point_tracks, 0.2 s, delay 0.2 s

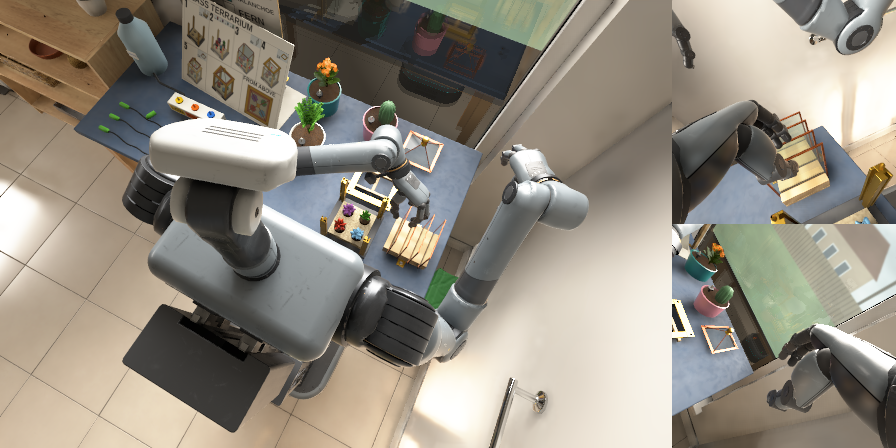R 415 -115 852, 20 8 98, -9 -99 10, 51, tips 17 13 123, 27 80 124, 6 80 124, -13 40 66. L 188 -16 971, -9 64 76, -89 -39 23, 29, tips 17 -22 123, 25 -67 125, 6 -67 125, -13 -40 67. Base. Camera 1924, 3 -34 -94
0: (526.6, 161.7, 0.735)
1: (512.4, 188.9, 0.849)
2: (508.2, 159.8, 0.856)
3: (0.017, 0.013, 0.123)
4: (0.027, 0.080, 0.124)
5: (0.006, 0.080, 0.124)
6: (-0.013, 0.040, 0.066)
10: (416.0, 185.0, 0.880)
11: (396.1, 213.5, 0.977)
12: (413.1, 220.6, 0.966)
13: (0.017, -0.022, 0.123)
14: (0.025, -0.067, 0.125)
15: (0.006, -0.067, 0.125)
16: (-0.013, -0.040, 0.067)
base: (0.000, 0.000, 0.000)

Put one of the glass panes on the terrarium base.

0: (526.6, 161.8, 0.735)
1: (512.5, 189.0, 0.849)
2: (508.3, 159.8, 0.856)
4: (0.026, 0.080, 0.124)
10: (413.6, 190.1, 0.908)
11: (397.0, 218.4, 1.004)
12: (408.6, 223.2, 0.996)
13: (0.017, -0.028, 0.123)
14: (0.024, -0.058, 0.125)
15: (0.006, -0.058, 0.125)
